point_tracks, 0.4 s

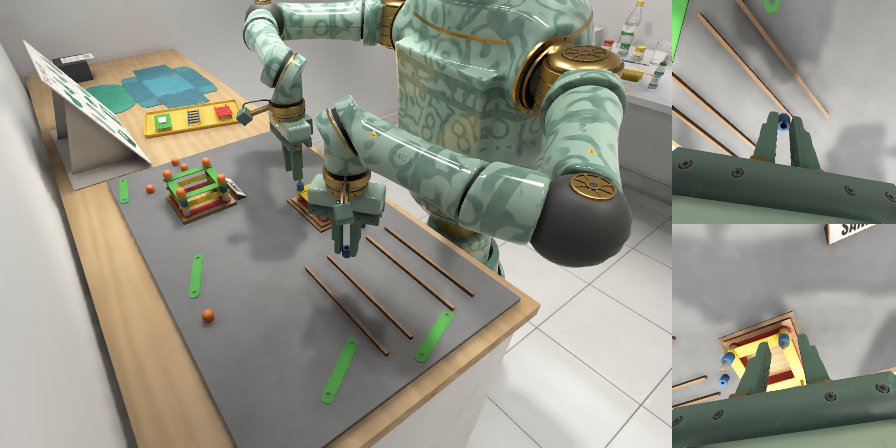R -91 -116 862, 2 78 63, -46 -55 70, 33. L 17 37 670, 1 78 63, -96 -18 24, 15. Base. Camera 550, -2 -78 -63
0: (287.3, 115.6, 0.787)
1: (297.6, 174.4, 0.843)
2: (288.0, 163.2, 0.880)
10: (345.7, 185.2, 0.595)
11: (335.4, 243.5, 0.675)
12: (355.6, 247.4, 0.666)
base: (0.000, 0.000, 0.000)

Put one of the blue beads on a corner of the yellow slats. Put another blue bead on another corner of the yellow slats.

0: (264.5, 107.7, 0.769)
1: (276.6, 168.2, 0.826)
2: (267.7, 157.1, 0.863)
10: (339.2, 143.4, 0.666)
11: (332.3, 200.7, 0.745)
12: (347.4, 203.2, 0.738)
